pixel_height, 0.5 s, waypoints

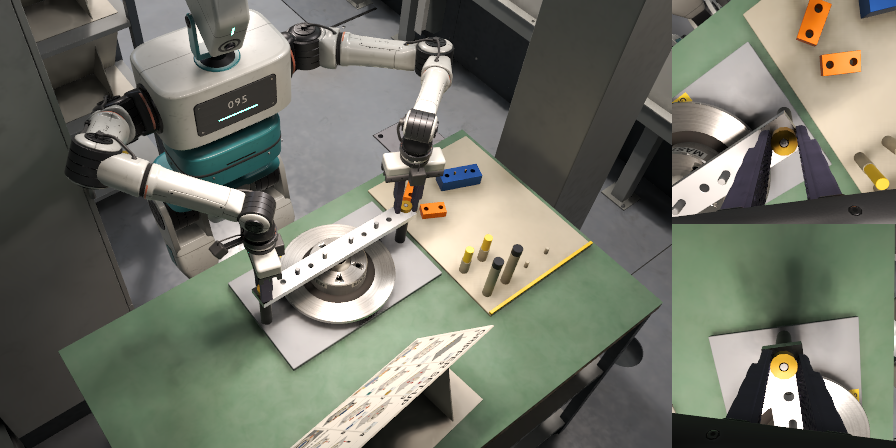R -109 1269 804, 0 100 0, -35 0 94, 29. L 204 1270 1037, 0 100 0, 98 0 19, 29. Base. Camera 1414, 3 79 61, 100 -3 0

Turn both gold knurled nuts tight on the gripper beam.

R263287146500520500513 L405205145500520500513 B500500500
